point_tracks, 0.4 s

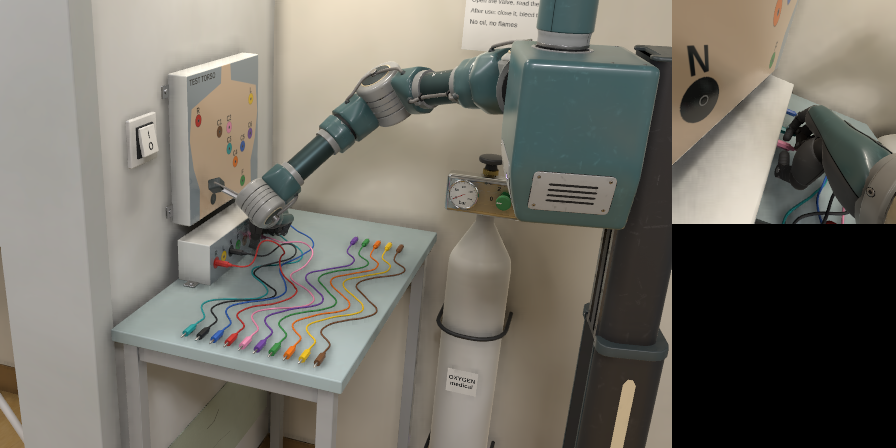R -165 33 1646, -25 71 66, 37 -56 74, 7, tips 14 31 105, 18 62 108, 6 44 64, -10 42 57, -22 41 52. Base. Camera 656, 4 -93 -36
0: (268.7, 197.7, 1.566)
1: (254.9, 242.3, 1.635)
2: (260.6, 234.9, 1.656)
3: (0.014, 0.031, 0.105)
4: (0.018, 0.062, 0.108)
5: (0.006, 0.044, 0.064)
6: (-0.010, 0.042, 0.057)
7: (-0.022, 0.041, 0.052)
base: (0.000, 0.000, 0.000)

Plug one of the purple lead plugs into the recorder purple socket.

0: (269.4, 197.0, 1.564)
1: (255.2, 242.1, 1.632)
2: (261.6, 233.8, 1.655)
3: (0.017, 0.029, 0.106)
4: (0.018, 0.065, 0.108)
5: (0.006, 0.043, 0.074)
6: (-0.010, 0.041, 0.065)
7: (-0.021, 0.039, 0.058)
base: (0.000, 0.000, -0.001)
